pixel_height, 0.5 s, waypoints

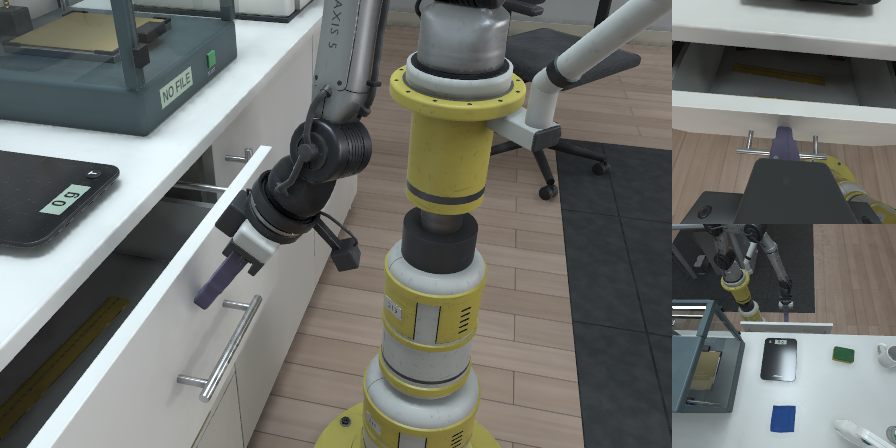R -137 447 539, -56 81 13, 24 1 97, 0. Camera 600, 0 55 84, 100 -1 0

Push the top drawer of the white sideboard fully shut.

R149284152500500501500
